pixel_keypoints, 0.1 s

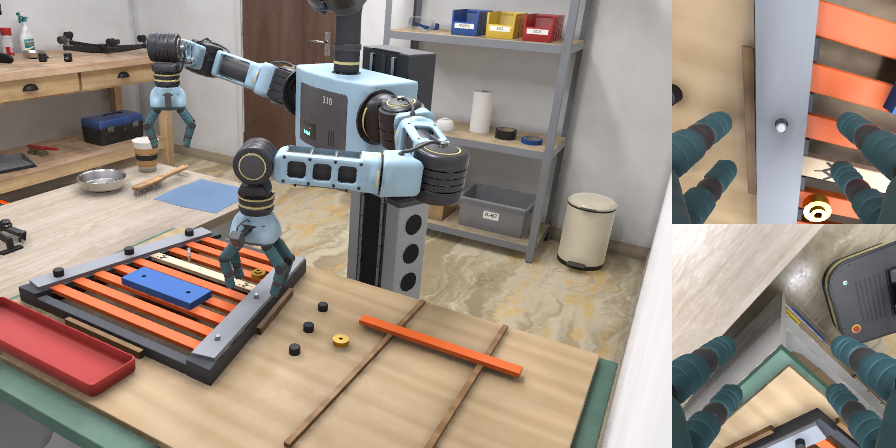R -406 -205 1486, -4 93 38, 97 -6 25, 60, tips 19 -38 131, 19 38 131, -19 37 131, -19 -38 131. L -141 101 1078, -4 93 37, -96 -14 24, 66, tips 19 41 131, 19 -41 131, -19 -41 131, -19 41 131. Base. Camera 587, 4 -92 -38

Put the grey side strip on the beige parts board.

R332301500t500500500i500500501m500500500r500500500 L421491501398578502445591499t500500500i500499500m500499500r500500500 B500500500
